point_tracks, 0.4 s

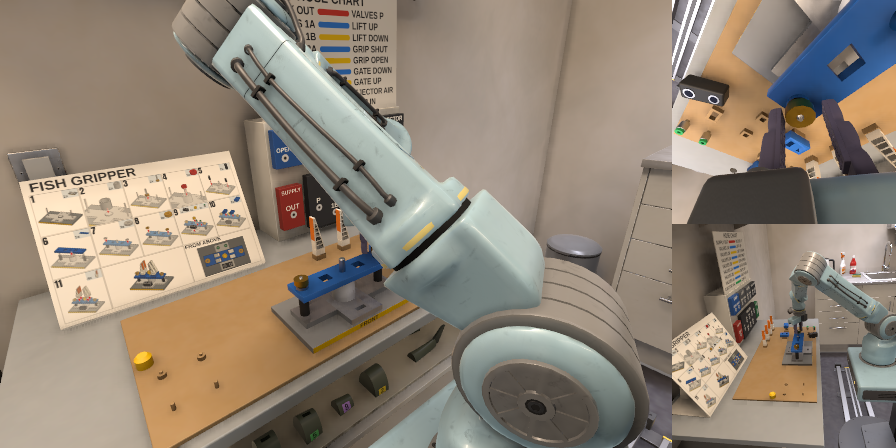R 96 43 697, 7 92 38, -100 6 2, 34. Base. Camera 410, -6 -93 -37
0: (382.3, 186.5, 0.651)
1: (396.7, 243.9, 0.696)
2: (369.7, 245.5, 0.697)
base: (0.000, 0.000, 0.000)

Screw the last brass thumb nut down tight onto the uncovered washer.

0: (378.3, 185.1, 0.665)
1: (385.6, 237.8, 0.729)
2: (372.9, 247.8, 0.689)
